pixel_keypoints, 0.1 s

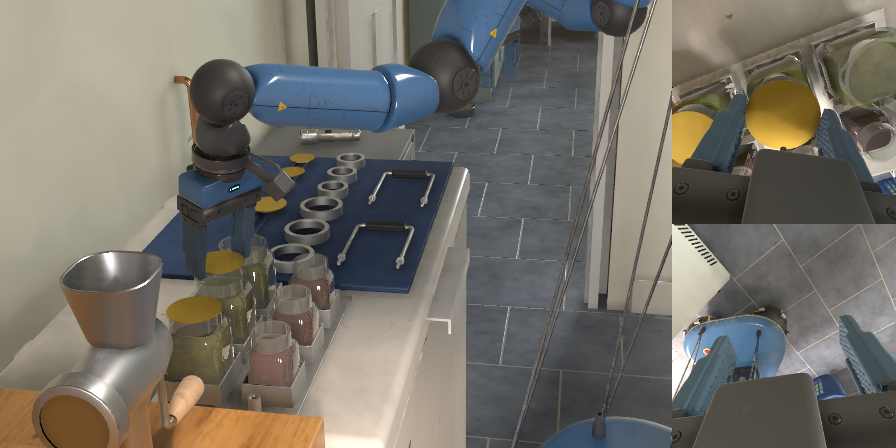R 347 -315 2184, 5 92 40, 62 -34 71, 94. L -148 40 1293, -8 86 51, 68 -32 66, 65. Base. Camera 677, -5 -92 -40

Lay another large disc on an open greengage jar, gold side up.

R661195500 L385430503406538501360571504 B500500500
